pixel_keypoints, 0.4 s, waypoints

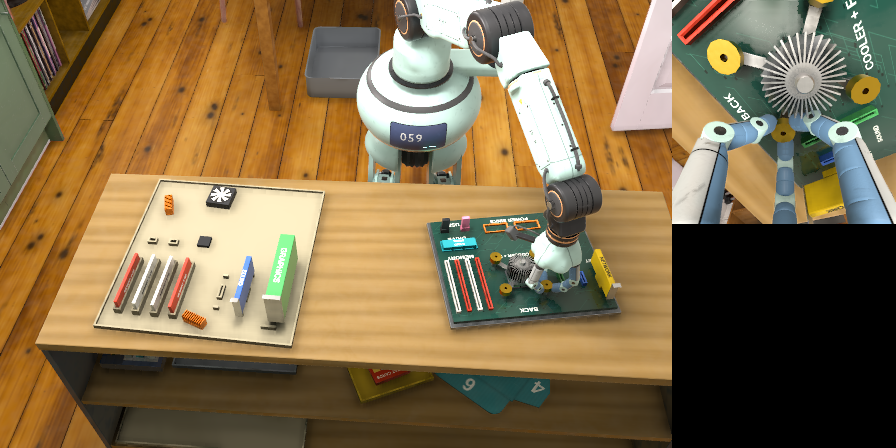R 429 122 1389, 4 67 74, 84 -43 33, 17, tips 0 -17 145, 15 6 146, -14 10 146. Base. Camera 1176, -4 -67 -74

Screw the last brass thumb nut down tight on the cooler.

R719530500703589504713587496t500518490i473490483m522483484 B500500500
